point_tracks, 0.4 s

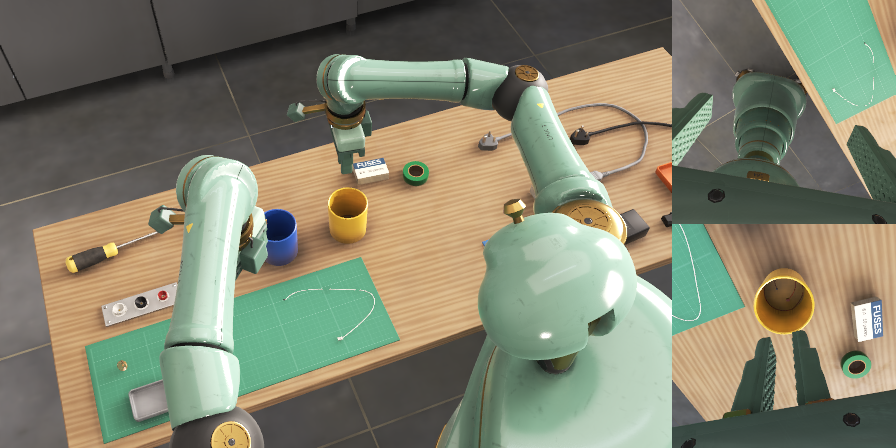R 17 -114 1383, 1 59 81, -21 -79 58, 16. L -133 84 1025, 2 58 81, 41 -74 53, 110. Camera 1267, -1 -58 -81
0: (344.1, 116.1, 1.286)
1: (346.1, 168.7, 1.373)
2: (342.0, 154.5, 1.393)
10: (226.3, 233.9, 0.927)
11: (260.0, 248.0, 1.059)
12: (214.3, 322.3, 0.990)

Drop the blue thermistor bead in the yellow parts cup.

done
